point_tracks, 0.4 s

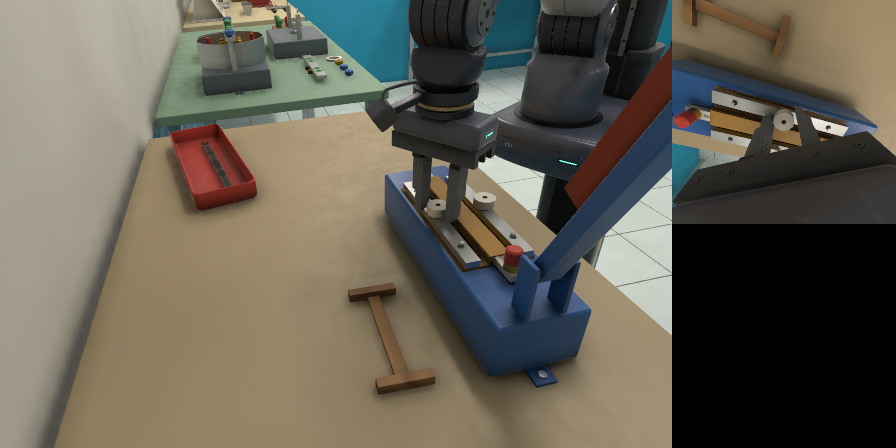R 127 -24 582, 6 84 54, -73 -34 60, 34. Base. Camera 399, -5 -84 -54
0: (442.9, 110.9, 0.517)
1: (455.1, 210.6, 0.566)
2: (418.3, 197.1, 0.598)
base: (0.000, 0.000, 0.000)

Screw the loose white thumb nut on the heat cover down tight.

0: (443.0, 110.6, 0.517)
1: (457.0, 200.7, 0.585)
2: (415.6, 206.1, 0.580)
